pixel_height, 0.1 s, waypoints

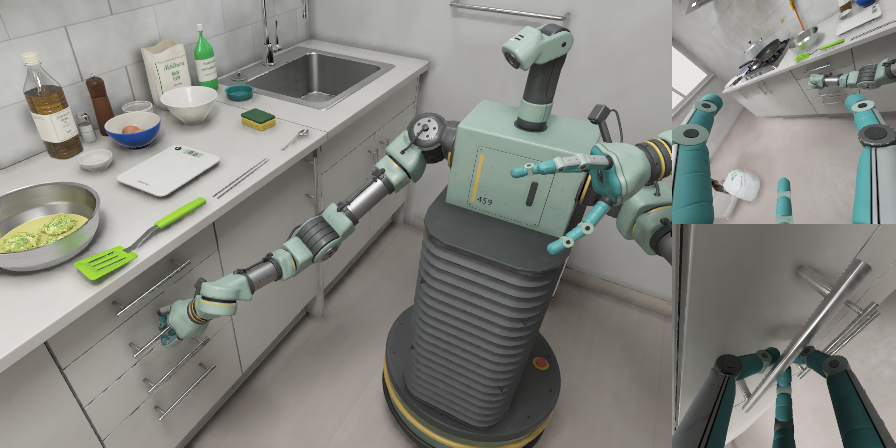R -404 887 755, -67 71 22, 61 70 -38, 12, tips 0 -14 146, 12 7 147, -12 7 147. L 309 394 600, -94 33 -8, -6 8 100, 142, tips 0 82 147, 71 -41 147, -71 -41 147. Camera 905, 0 60 80, 100 0 0

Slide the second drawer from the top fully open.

R170333018500500500488t500504500i495497500m505497500 L539195511500500500500
